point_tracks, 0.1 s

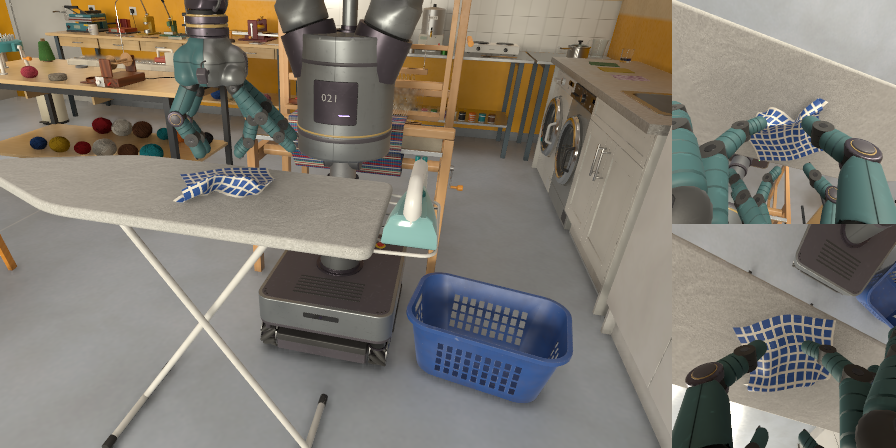R -303 -214 1207, -2 88 47, 98 -9 20, 60, tips 0 -45 232, 37 165 206, 0 43 235, -37 159 211. L -263 -175 1028, -2 89 46, -100 2 -8, 60, tips 0 46 232, 37 -161 210, 0 -43 235, -37 -164 206. Camera 1340, 3 -89 -46
0: (216.4, 96.6, 1.150)
1: (205.5, 143.1, 1.199)
2: (236.4, 141.6, 1.215)
3: (0.000, -0.045, 0.232)
4: (0.037, 0.165, 0.206)
5: (0.000, 0.043, 0.235)
6: (-0.037, 0.159, 0.211)
10: (213.2, 91.6, 0.972)
11: (200.5, 145.9, 1.024)
12: (236.7, 145.7, 1.031)
13: (0.000, 0.046, 0.232)
14: (0.037, -0.161, 0.210)
15: (0.000, -0.043, 0.235)
16: (-0.037, -0.164, 0.206)

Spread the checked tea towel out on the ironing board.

0: (217.7, 101.3, 1.150)
1: (206.4, 147.8, 1.197)
2: (237.4, 146.3, 1.214)
6: (-0.037, 0.165, 0.206)
10: (213.4, 91.6, 0.972)
11: (200.5, 145.8, 1.024)
12: (236.7, 145.7, 1.031)
14: (0.037, -0.166, 0.205)
16: (-0.037, -0.164, 0.207)
